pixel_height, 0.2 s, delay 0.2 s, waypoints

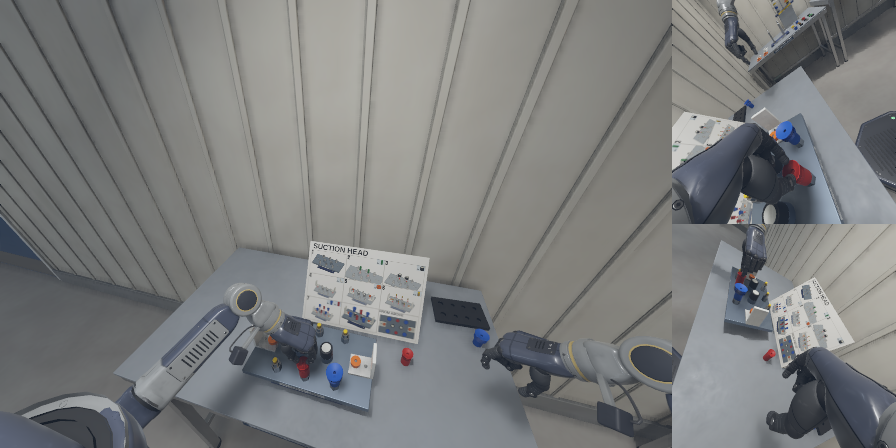R 358 529 228, 0 100 0, -67 0 74, 34, tips 15 13 124, 15 81 125, 6 43 74, -10 40 66, -21 39 60. L -86 603 299, 3 100 -1, -100 4 9, 7, tips 14 -31 124, 15 -62 125, 6 -44 73, -10 -40 65, -22 -39 59. Base. Camera 764, 0 54 84, 100 0 0

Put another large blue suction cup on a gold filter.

R498361215500532500502t500498500i500501500m500500500r500500500l500500500 L292344211499488500523t501515500i500484500m500501501r500500501l501500501 B500500500
